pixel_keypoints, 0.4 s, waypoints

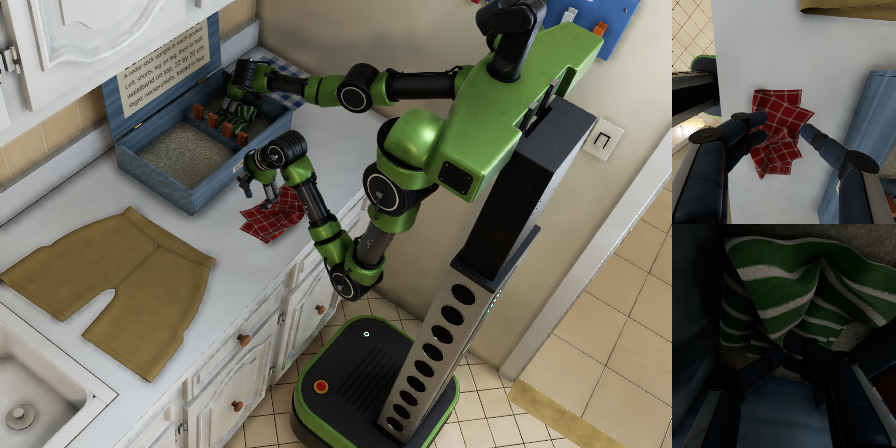R -342 -355 2192, -45 52 73, -11 77 -62, 0, tips 0 -4 142, 12 7 145, -12 5 144. L -205 -67 1850, -14 64 76, -83 -49 26, 35, tips 0 26 146, 12 -26 147, -12 -26 147. Base. Camera 1539, 15 -62 -77

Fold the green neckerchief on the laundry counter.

R407285490393319490391329487t500512493i500489495m500491496 L424412500414454500428467501t500500500i500499500m500500500
